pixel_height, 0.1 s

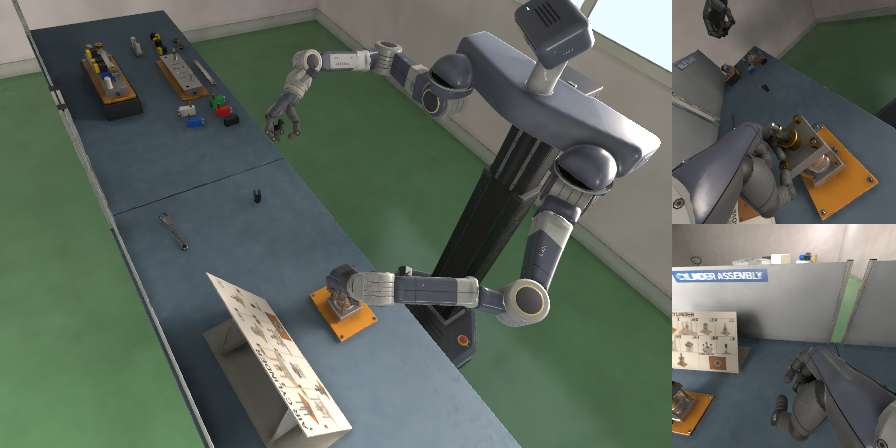R -55 811 987, 25 79 -56, -91 -1 -42, 9, tips 17 30 107, 18 64 108, 6 43 74, -10 40 66, -21 39 59. L 134 977 597, 0 100 1, 49 1 -87, 6, tips 17 -32 107, 18 -61 109, 6 -45 63, -10 -40 57, -21 -41 52. Base. Camera 1122, 9 76 65, 99 -11 0

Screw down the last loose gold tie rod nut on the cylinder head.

R284141312500500500501t499500500i500500500m500500500r500501499l500500499 L344293145499500500505t500504500i499497499m500502506r500500504l500502504 B500500500
